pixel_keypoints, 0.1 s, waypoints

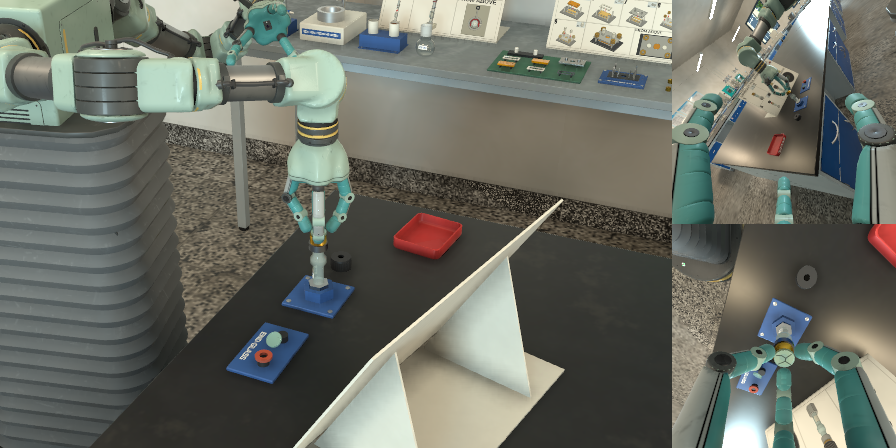R -27 5 1309, -1 87 50, 88 24 -41, 27, tips 0 -20 146, 19 11 146, -19 11 147. L -124 -339 1639, 14 65 -75, -96 27 6, 142, tips 0 82 147, 71 -41 147, -71 -41 147. Base. Camera 785, 0 -87 -50

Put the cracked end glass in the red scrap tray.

R481400501474501498489508504t500506500i496498500m506496500 L430194500395255500475220500 B500500500
